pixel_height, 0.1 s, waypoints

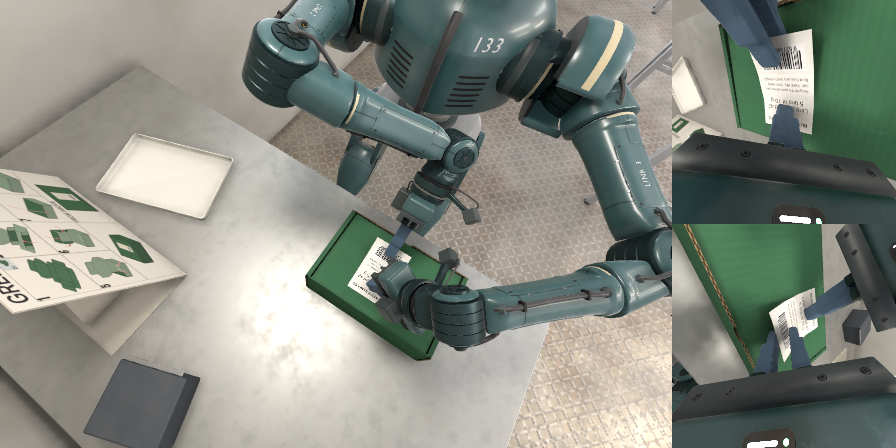R 146 559 220, -35 76 -54, -40 -65 -65, 16. L 109 571 151, -33 85 40, 55 52 -65, 0. Base. Camera 670, 6 90 43, 100 -6 0

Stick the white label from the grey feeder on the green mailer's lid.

R394243115500499500501 L373285095500500500501 B500500500
